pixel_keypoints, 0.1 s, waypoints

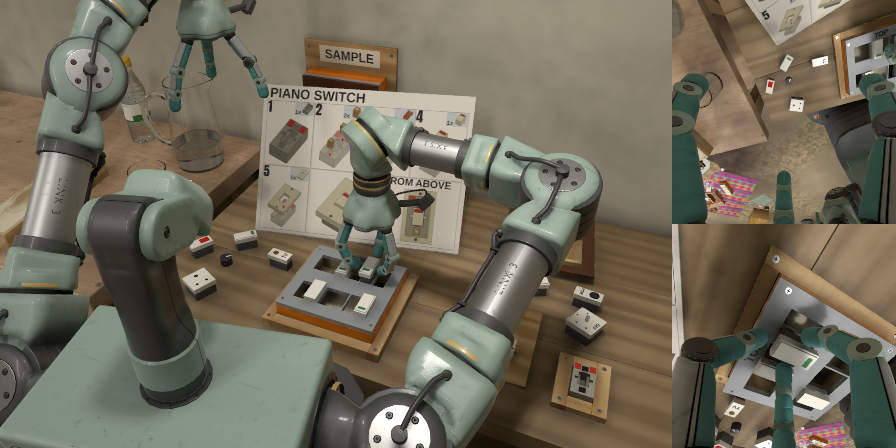R 63 63 977, 4 81 58, -44 54 -72, 37, tips 0 -26 146, 24 14 146, -23 13 146. L -201 -230 943, 4 81 59, 97 10 -21, 142, tips 0 82 147, 71 -41 147, -71 -41 147. Base. Camera 707, -4 -80 -59

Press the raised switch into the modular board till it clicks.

R535468499542537502527569498t500498501i502501501m497502501 L368187499426299500337292500 B500500500
